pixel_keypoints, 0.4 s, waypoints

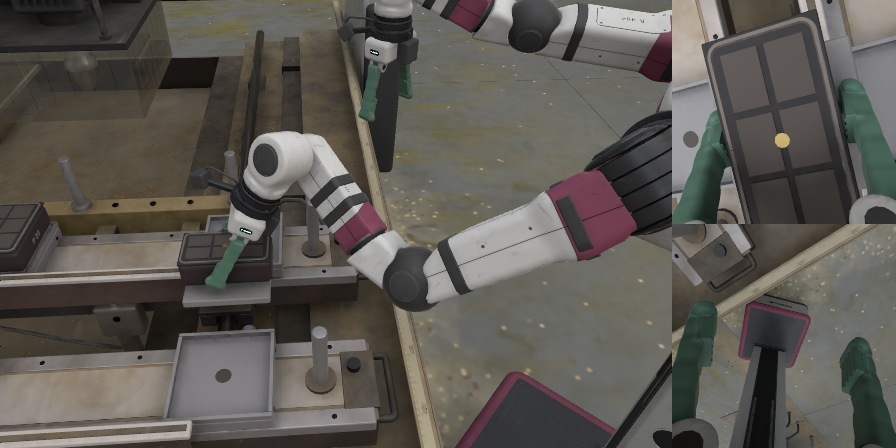R 91 -219 926, 0 76 65, 66 -49 57, 100. L -181 52 811, -50 68 53, -6 -64 76, 84. Camera 840, 0 -76 -65

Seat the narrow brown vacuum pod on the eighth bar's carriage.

R555217500530334500570300500 L425403623399454605394503624
